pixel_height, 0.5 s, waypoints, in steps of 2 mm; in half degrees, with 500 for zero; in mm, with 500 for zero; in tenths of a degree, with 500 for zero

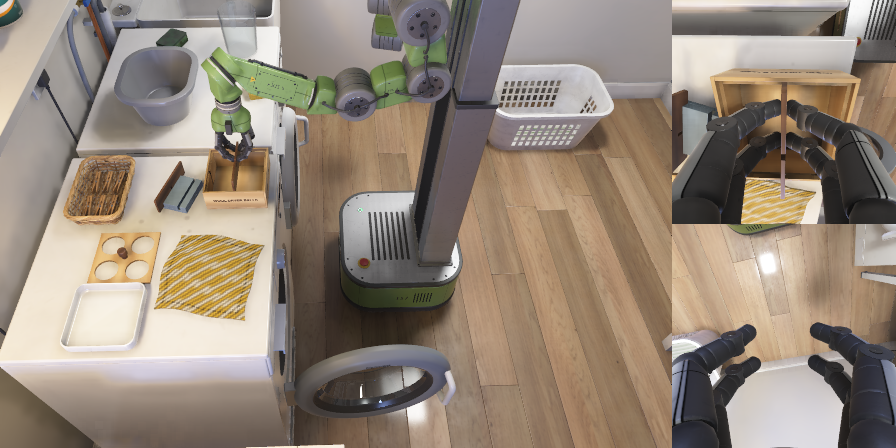R 225 1119 1705, 0 100 3, -99 0 14, 50, tips 18 -33 146, 18 33 147, -18 33 147, -18 -33 146. L -253 972 978, -3 100 -1, 100 3 1, 0, tips 18 7 146, 18 -8 146, -18 -7 146, -18 7 146. Base. Camera 1914, 0 79 61, 100 0 0

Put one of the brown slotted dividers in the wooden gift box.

R397037397500500500501t500501500i500500500m500500500r500500500 L237160455t500476486i500535476m500535477r500467478 B500500500
